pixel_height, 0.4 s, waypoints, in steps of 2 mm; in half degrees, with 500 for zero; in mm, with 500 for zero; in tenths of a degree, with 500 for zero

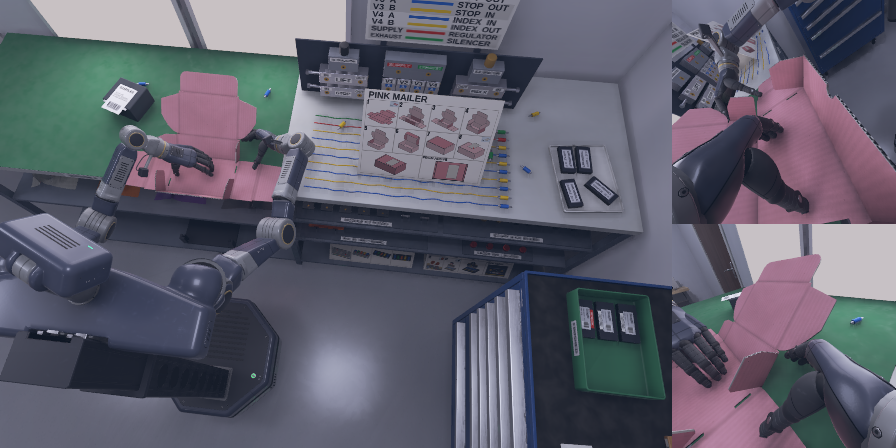R -316 1262 797, -69 68 -23, -37 -6 93, 96, tips 15 -13 123, 19 104 125, 4 107 125, -12 107 121, -28 105 102. L -507 1275 722, 3 100 2, -100 3 -1, 96, tips 16 13 122, 21 -106 124, 2 -106 125, -13 -107 121, -28 -105 102. Base. Camera 2140, -1 92 38, 100 1 0

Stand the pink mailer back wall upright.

R242155442506493501500t500500500i503504498m500500500r499500501l500500500 L194175423497501504493t499495501i501500500m502506503r500500500l500500501 B500500500
